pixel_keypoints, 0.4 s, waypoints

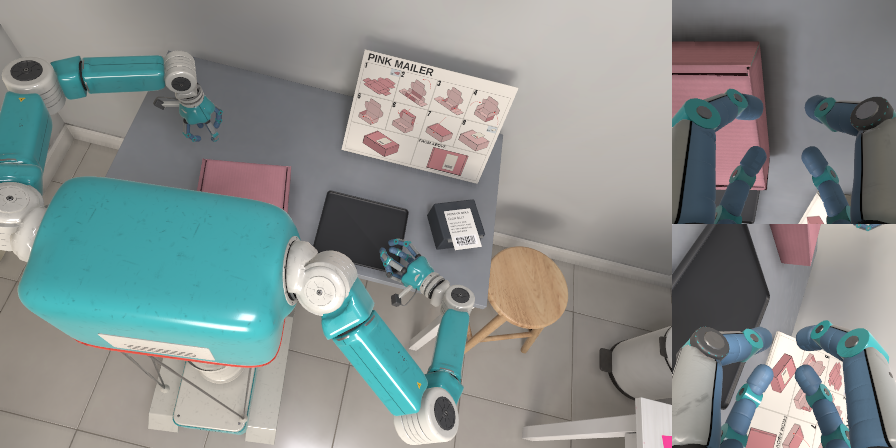R 131 68 1235, -67 -54 51, 42 -84 -34, 28, tips 0 -20 123, 21 0 123, 0 21 123, -21 0 123. L -335 -241 1291, 4 44 90, -67 -65 35, 43, tips 0 28 123, 28 0 123, 0 -28 123, -28 0 123. Base. Camera 1256, 10 -42 -90

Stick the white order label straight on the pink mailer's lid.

R639603523604558525615541528t500500500i500500500m500500500r500500500 L357314500363349501379373499t500500500i501500500m500500500r499500500 B500500500
